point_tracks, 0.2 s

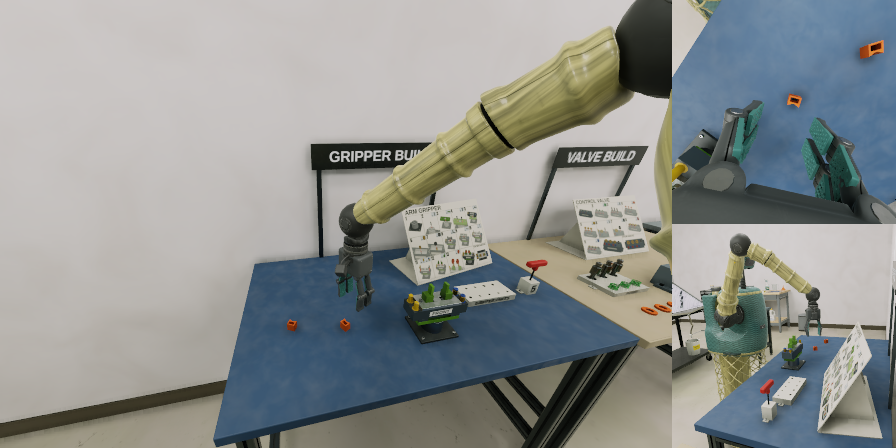R 52 204 640, 1 92 38, -63 -29 72, 62. Base. Camera 560, 0 -92 -39
0: (354.3, 258.2, 0.594)
1: (363.8, 302.3, 0.611)
2: (343.9, 287.4, 0.669)
base: (0.000, 0.000, 0.000)

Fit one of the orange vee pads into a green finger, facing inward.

0: (347.4, 271.5, 0.609)
1: (356.8, 313.8, 0.627)
2: (337.3, 298.5, 0.684)
